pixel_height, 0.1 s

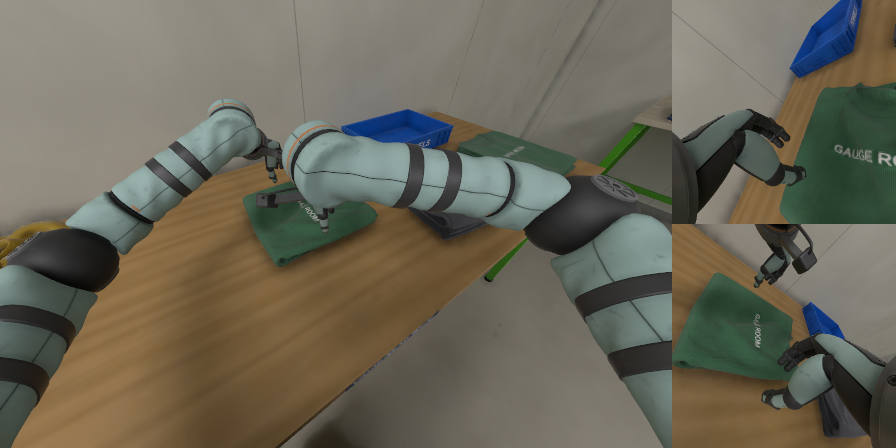R -19 296 321, 1 100 3, 4 -4 100, 39, tips 13 13 105, 18 65 105, 4 65 105. L -153 309 512, 1 99 16, -8 16 -98, 39, tips 13 -14 105, 18 -65 105, 3 -65 105. Base. Head 0 28. Camera 442, 0 70 72, 100 0 0

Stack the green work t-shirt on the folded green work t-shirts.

R308218139503510500499t500500499i499500499m500500500 L266172128499514500501t500500500i500500500m500500500 B500500500
